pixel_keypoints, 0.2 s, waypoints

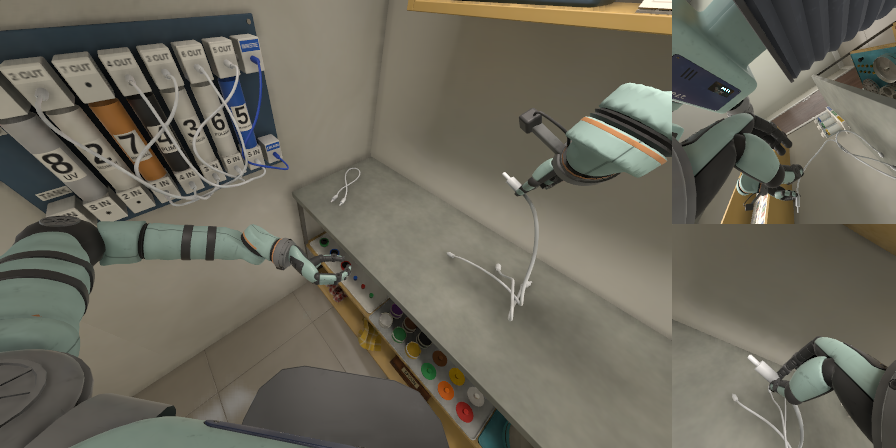R 347 -62 412, -15 41 90, 90 -32 30, 0, tips 14 32 103, 13 48 105, 6 38 52. L 15 90 491, 94 -11 31, -32 -54 78, 25, tips 13 -21 104, 18 -59 105, 3 -58 105. Base. Head 8 46. Camera 1493, 0 -67 -74

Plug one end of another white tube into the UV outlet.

R785354437694438454701434454t506538475i509464475m500500500 L451574500503548505511572495t500500500i500501500m500500500 B500500500
